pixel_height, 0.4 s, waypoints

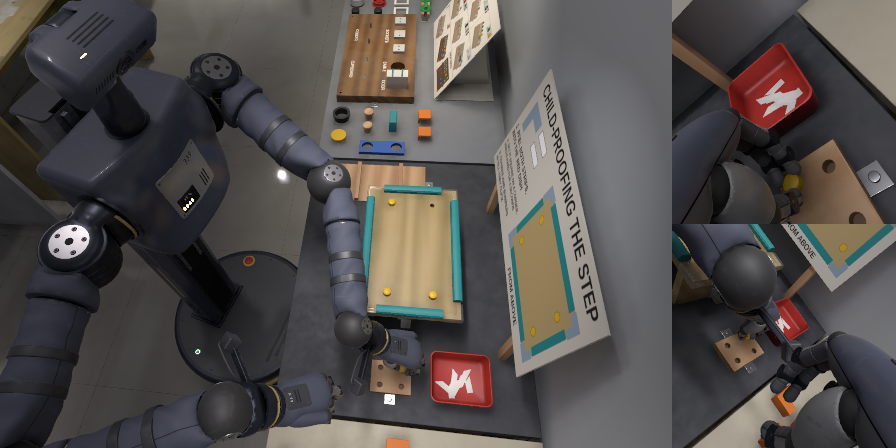R -100 813 143, 0 100 0, 95 0 32, 24, tips 15 27 124, 23 66 125, 6 67 126, -10 41 66, -21 39 59. L 78 1007 242, 1 100 -1, -99 1 12, 8, tips 15 -35 124, 24 -59 125, 6 -57 125, -10 -40 62, -21 -39 56. Base. Camera 1035, -6 85 53, 100 7 0

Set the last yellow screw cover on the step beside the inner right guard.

R313398223500500500499t500500500r500500499l500500500 L401366036500500501492t501488496i498508498m500507497r500499495l500499496 B500500500
